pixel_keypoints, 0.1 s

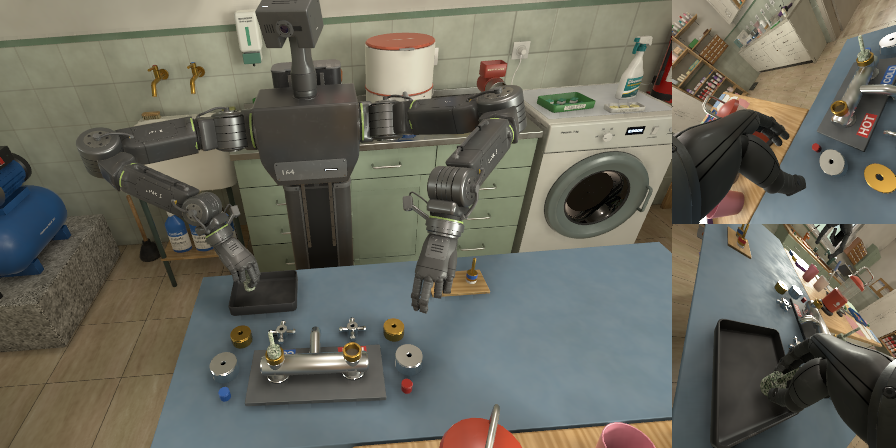R -211 135 1000, 6 82 57, 77 33 -55, 18, tips 12 22 104, 19 52 105, 6 51 105, -8 36 47, -18 35 43. L 163 128 758, 6 82 57, 41 -54 73, 51, tips 12 -8 105, 20 -71 105, 5 -71 105, -9 -34 55, -18 -33 50. Base. Camera 735, -6 -82 -57

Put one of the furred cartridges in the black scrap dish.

R405535514411590509416596518t503527490i499485494m499488494r500500500l501499501 L592526500592582503582624497t500500500i500500500m500500500l500500500 B500500500
